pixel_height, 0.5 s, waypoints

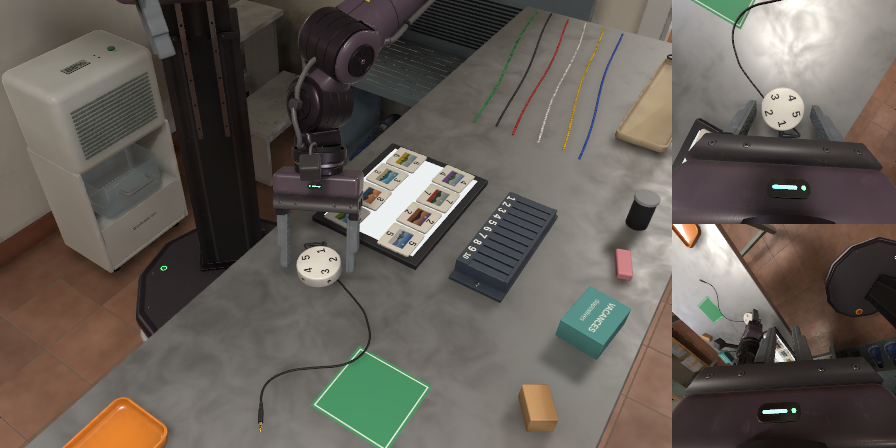R -219 372 736, 20 96 -18, -43 25 87, 22. L -26 613 597, -2 90 -43, -98 6 17, 78. Camera 632, 0 68 74, 100 0 0

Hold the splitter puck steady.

R172059249511584465500 L317258020500500500453
